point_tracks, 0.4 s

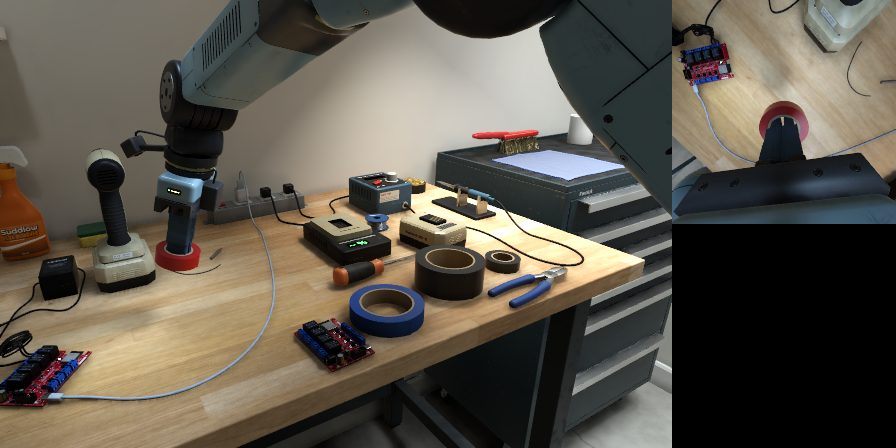R -229 38 668, -24 90 36, 7 -35 93, 4. Camera 381, -2 -93 -36
0: (188.2, 171.8, 0.625)
1: (174.5, 252.8, 0.657)
2: (180.9, 246.1, 0.680)

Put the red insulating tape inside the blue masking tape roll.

0: (275.7, 171.0, 0.621)
1: (246.8, 249.9, 0.650)
2: (251.6, 242.1, 0.676)
